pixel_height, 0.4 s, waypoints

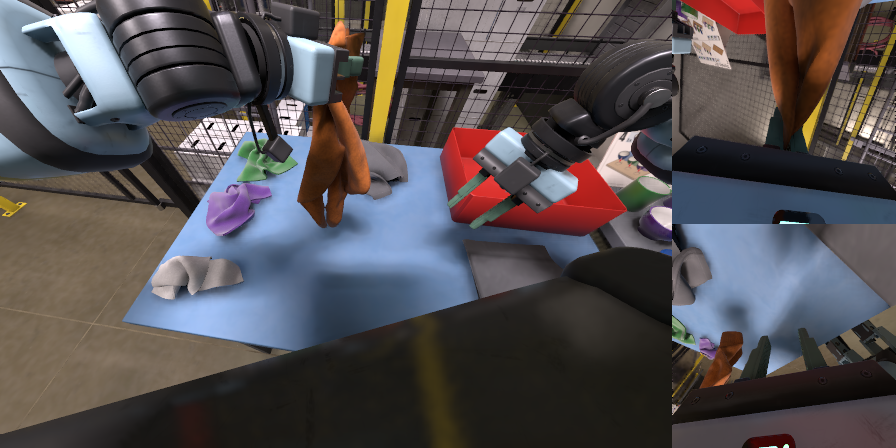R 223 297 239, -35 94 -1, 63 23 -74, 39. L 19 120 347, 67 25 70, -72 1 69, 4. Base. Head -14 54. Camera 499, 0 81 58, 100 0 0

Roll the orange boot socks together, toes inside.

L349064379500500500496 B500500500 E500500
